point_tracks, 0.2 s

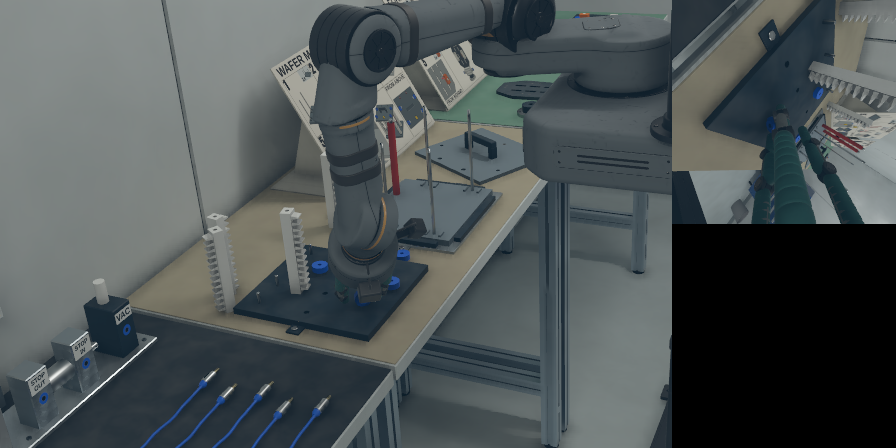R 38 98 1599, 0 35 94, -93 -34 12, 46. Base. Camera 841, -10 -89 -45
0: (360.7, 260.6, 1.487)
1: (378.2, 291.4, 1.595)
2: (339.3, 277.1, 1.604)
base: (0.000, 0.000, 0.000)

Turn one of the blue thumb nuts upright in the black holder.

0: (356.8, 246.6, 1.502)
1: (377.5, 290.6, 1.597)
2: (338.8, 278.2, 1.611)
